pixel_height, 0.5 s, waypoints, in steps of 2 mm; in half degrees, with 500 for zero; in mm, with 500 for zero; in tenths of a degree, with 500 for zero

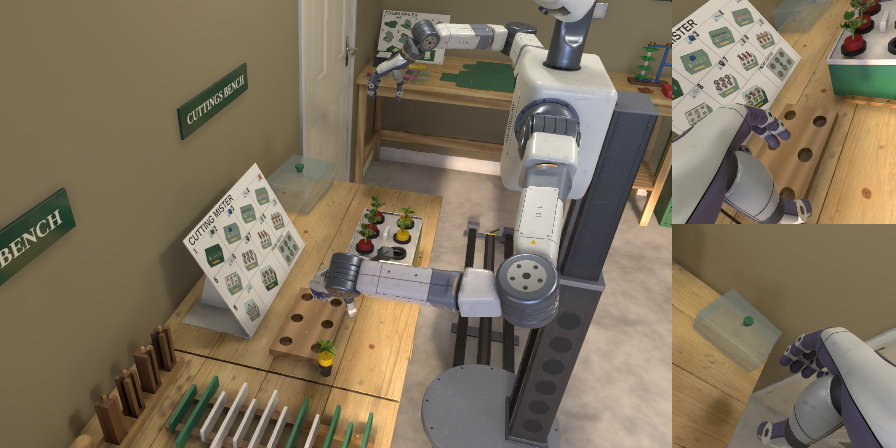R 173 590 1677, 0 100 0, -97 0 26, 65, tips 15 7 125, 21 87 125, 4 87 125, -12 88 122, -27 88 109. L 31 804 926, 20 96 18, 51 6 -86, 68, tips 15 -5 124, 24 -88 125, 6 -89 125, -10 -40 66, -22 -39 59. Base. Camera 1771, 1 54 84, 100 -2 0

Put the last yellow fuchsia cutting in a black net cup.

R384095590t500500500m500500500r500500500l500502500 L326331466499500500501t500500500i500501500m500500500r500500500l500500500 B500500500
